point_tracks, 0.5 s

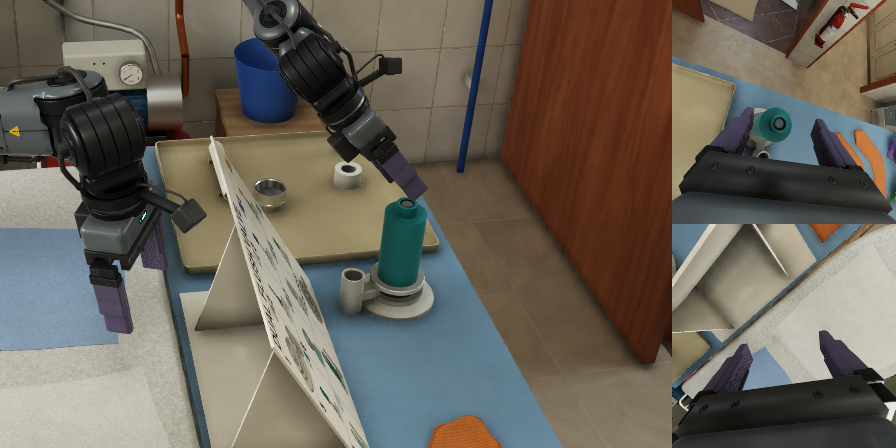R -220 72 1238, 5 77 64, -25 63 -74, 94. L 93 -62 1538, 60 68 42, 29 30 -91, 81. Base. Camera 1030, 8 -81 -58
0: (117.5, 203.8, 1.161)
1: (154.8, 255.1, 1.280)
2: (116.0, 324.1, 1.195)
10: (350.7, 115.3, 1.488)
11: (415.3, 188.4, 1.492)
12: (390.3, 168.8, 1.584)
base: (0.000, 0.000, 0.000)

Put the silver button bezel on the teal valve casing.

0: (116.8, 204.0, 1.162)
1: (154.0, 255.4, 1.280)
2: (115.1, 324.3, 1.196)
10: (328.9, 96.8, 1.535)
11: (389.4, 166.0, 1.562)
12: (337.7, 166.4, 1.625)
